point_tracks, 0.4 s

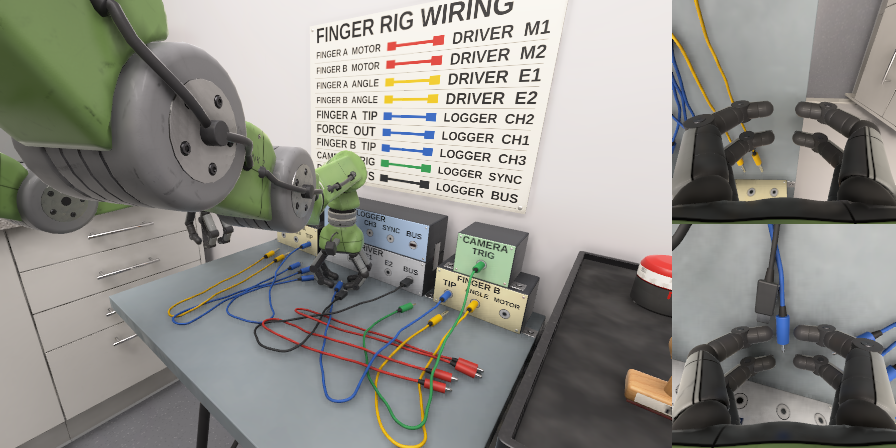R 11 138 754, -1 95 33, -97 -10 24, 20, tips 18 -18 131, 18 18 131, -18 18 131, -18 -18 130. L -303 49 809, -1 95 32, -76 -22 61, 21, tips 18 18 131, 18 -19 130, -18 -18 131, -18 18 131. Base. Camera 370, 1 -95 -32
0: (340.8, 234.6, 0.715)
1: (348.4, 285.8, 0.749)
2: (331.2, 283.3, 0.759)
3: (0.018, -0.018, 0.131)
4: (0.018, 0.018, 0.131)
5: (-0.018, 0.018, 0.131)
6: (-0.018, -0.018, 0.130)
10: (203.7, 195.0, 0.771)
11: (204.8, 241.4, 0.822)
12: (213.8, 245.8, 0.796)
13: (0.018, 0.018, 0.131)
14: (0.018, -0.019, 0.130)
15: (-0.018, -0.018, 0.131)
16: (-0.018, 0.018, 0.131)
base: (0.000, 0.000, 0.000)

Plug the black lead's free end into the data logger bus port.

0: (340.8, 235.5, 0.715)
1: (346.2, 286.3, 0.751)
2: (333.6, 284.5, 0.758)
3: (0.018, -0.013, 0.130)
4: (0.018, 0.013, 0.130)
5: (-0.018, 0.012, 0.131)
6: (-0.018, -0.013, 0.130)
10: (203.9, 195.0, 0.771)
11: (204.8, 241.4, 0.822)
12: (213.9, 245.8, 0.797)
14: (0.018, -0.018, 0.130)
